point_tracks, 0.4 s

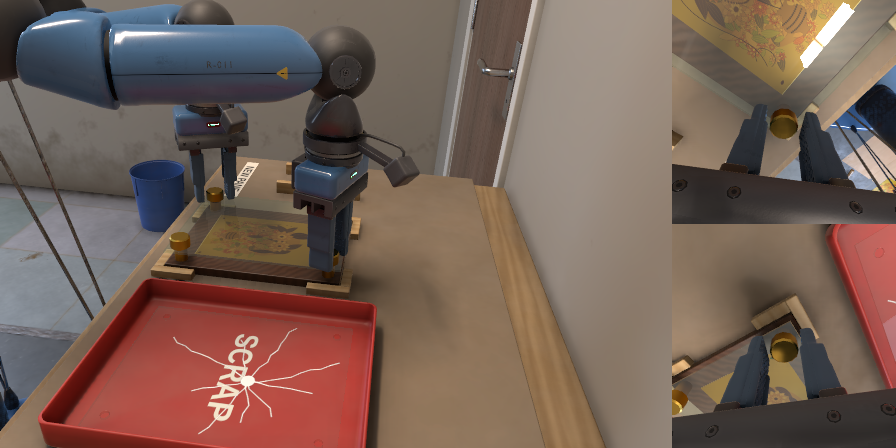R -8 33 649, -5 88 48, -44 41 -80, 32. L -178 -50 785, -6 88 48, -93 12 -34, 32. Base. Camera 401, 5 -88 -47
0: (332.9, 158.1, 0.592)
1: (337.4, 241.3, 0.670)
2: (318.2, 260.3, 0.628)
10: (208.9, 108.9, 0.728)
11: (195.3, 190.8, 0.776)
12: (231.3, 187.2, 0.793)
base: (0.000, 0.000, 0.000)

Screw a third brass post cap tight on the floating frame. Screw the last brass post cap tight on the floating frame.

0: (333.5, 158.7, 0.592)
1: (332.9, 244.4, 0.663)
2: (324.2, 257.9, 0.635)
10: (208.5, 109.2, 0.728)
11: (202.0, 191.0, 0.777)
12: (224.0, 187.3, 0.793)
